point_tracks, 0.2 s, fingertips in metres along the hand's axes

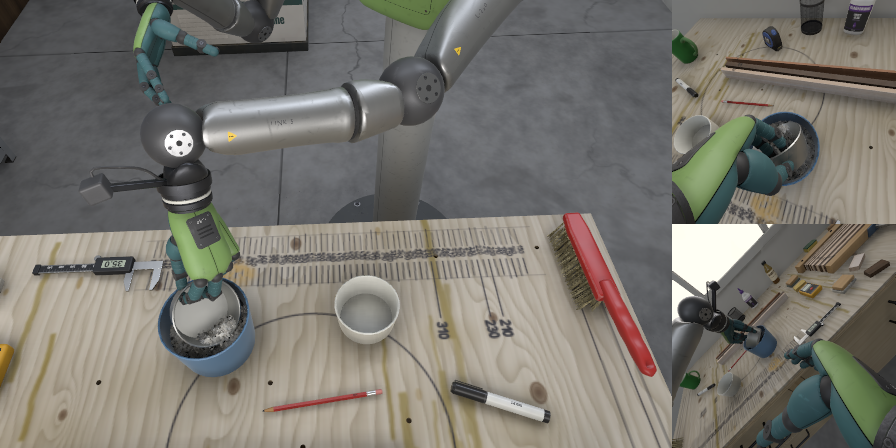R -248 -251 775, 77 64 -2, -63 75 -19, 96, tips 15 -12 123, 21 106 124, 4 106 125, -13 107 122, -28 104 102. L -212 87 649, -41 54 73, -63 -75 20, 0, tips 17 -43 121, 24 -57 124, 2 -54 123, -10 -43 56, -22 -42 51. Camera 696, -3 -59 -81
0: (132.8, 27.7, 0.778)
1: (210.6, 49.6, 0.786)
2: (162.4, 97.1, 0.764)
3 thumb: (0.015, -0.012, 0.123)
4 index: (0.021, 0.106, 0.124)
5 middle: (0.004, 0.106, 0.125)
6 ring: (-0.013, 0.107, 0.122)
7 little: (-0.028, 0.104, 0.102)
10: (200.8, 241.3, 0.561)
11: (179.8, 279.7, 0.651)
12: (187.8, 290.8, 0.647)
13 thumb: (0.017, -0.043, 0.121)
14 index: (0.024, -0.057, 0.124)
15 middle: (0.002, -0.054, 0.123)
16 ring: (-0.010, -0.043, 0.056)
17 little: (-0.022, -0.042, 0.051)

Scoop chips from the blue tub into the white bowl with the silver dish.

0: (132.7, 27.7, 0.778)
1: (210.5, 49.7, 0.786)
2: (162.3, 97.1, 0.764)
10: (191.7, 229.3, 0.567)
11: (180.3, 276.4, 0.656)
12: (187.0, 287.2, 0.648)
13 thumb: (0.013, -0.069, 0.107)
14 index: (0.020, -0.039, 0.116)
15 middle: (0.005, -0.039, 0.114)
17 little: (-0.021, -0.041, 0.052)
